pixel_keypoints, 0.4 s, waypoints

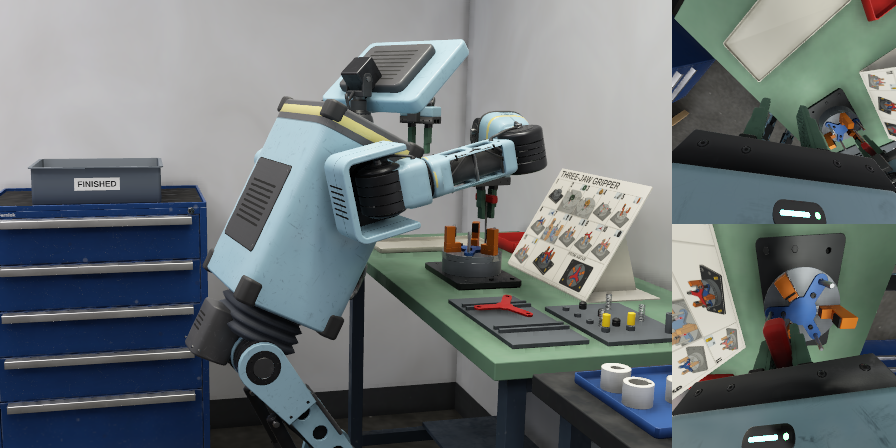R 382 -26 2112, 0 99 16, -92 6 -40, 17. L 238 -214 2372, -1 99 17, 78 12 -62, 38. Base. Camera 487, 1 -99 -17

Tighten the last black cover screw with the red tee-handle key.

R649413501653484494643483508 L583324500 B500500500
